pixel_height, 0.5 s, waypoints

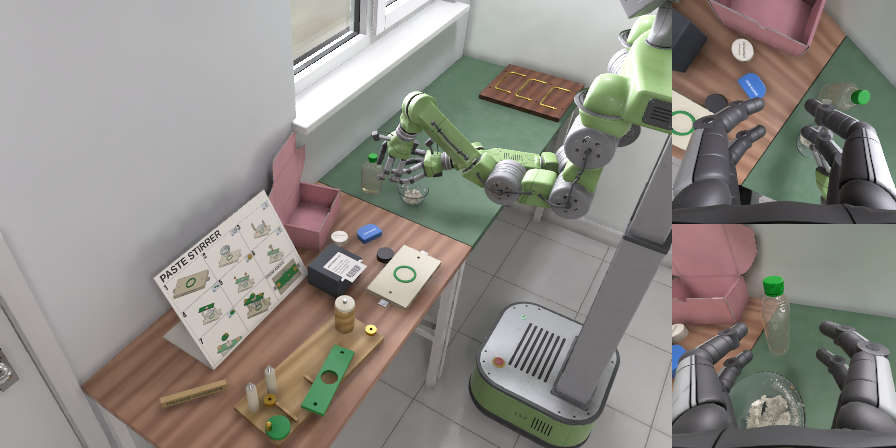R 216 1164 1592, -90 34 25, 27 1 96, 80, tips 18 -48 147, 18 48 147, -18 48 147, -18 -48 147. L 153 1050 1423, -30 94 17, 0 -17 98, 44, tips 18 30 146, 18 -30 147, -18 -30 147, -18 30 147. Base. Camera 1275, 0 67 75, 100 0 0

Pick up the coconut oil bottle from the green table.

R395169104500499501501t500500500i500500500m500500500r500500500 L385169225500500500499t500500500i500500500m500500500r500500500 B500500500
